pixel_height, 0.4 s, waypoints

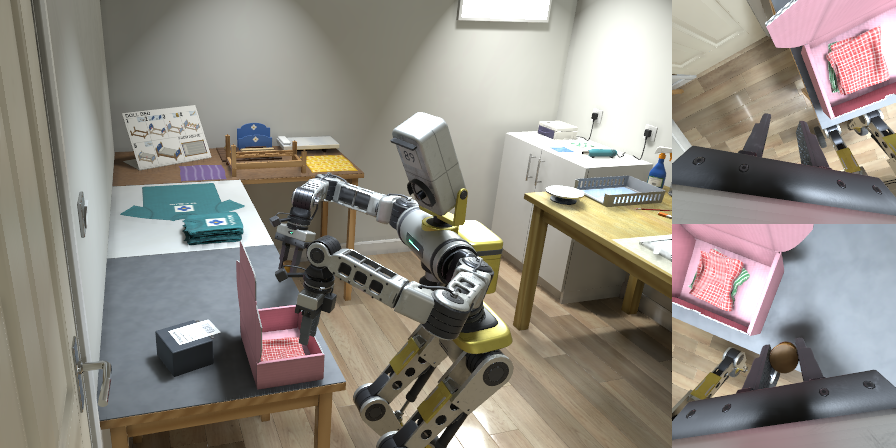R -107 798 1610, -19 94 -27, -79 1 61, 33. L -31 761 1197, -14 99 -5, 34 9 94, 37. Base. Camera 955, 2 38 93, 100 -4 0

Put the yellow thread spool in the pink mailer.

R285281147497445501492 L284335214491554484501 B500500500
